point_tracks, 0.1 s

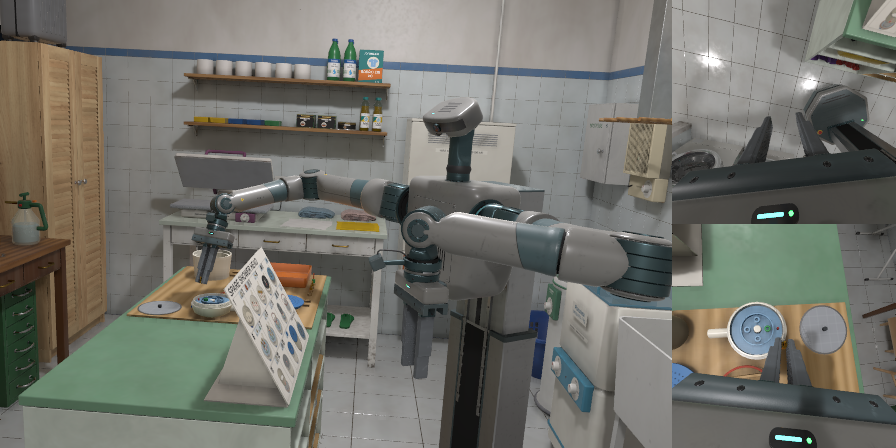R -437 181 1862, -22 95 -22, -95 -16 26, 11. L 144 260 1054, -5 98 18, -29 -19 94, 44. Base. Camera 640, 5 -98 -18
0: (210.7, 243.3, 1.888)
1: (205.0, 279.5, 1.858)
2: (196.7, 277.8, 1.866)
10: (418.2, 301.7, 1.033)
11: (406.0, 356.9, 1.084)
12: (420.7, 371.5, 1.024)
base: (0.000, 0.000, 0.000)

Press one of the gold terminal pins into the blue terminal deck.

0: (211.2, 251.1, 1.963)
1: (198.3, 282.6, 1.908)
2: (193.5, 281.4, 1.917)
10: (417.9, 302.0, 1.032)
11: (405.9, 357.2, 1.084)
12: (420.6, 371.8, 1.024)
